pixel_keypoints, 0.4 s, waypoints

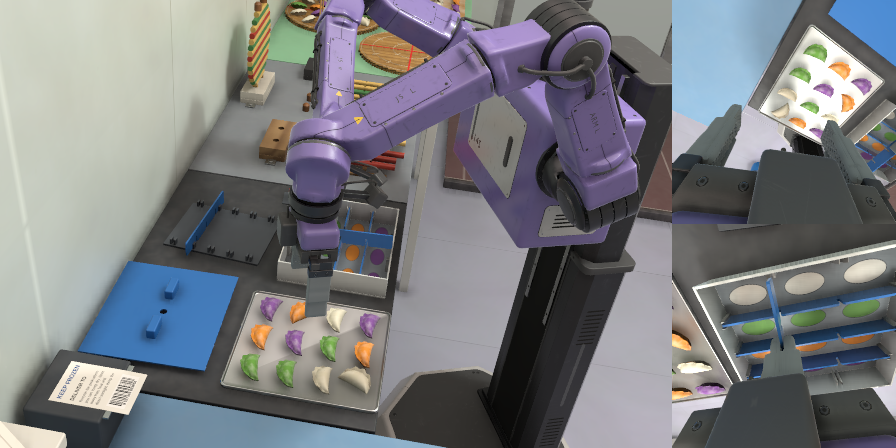R -14 12 1461, -4 82 57, 16 -56 81, 2. L -38 83 1093, -9 81 57, -22 -58 79, 94. Base. Camera 926, 9 -81 -57

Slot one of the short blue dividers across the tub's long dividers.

R493433504488518505490510502 L478481500 B500500500
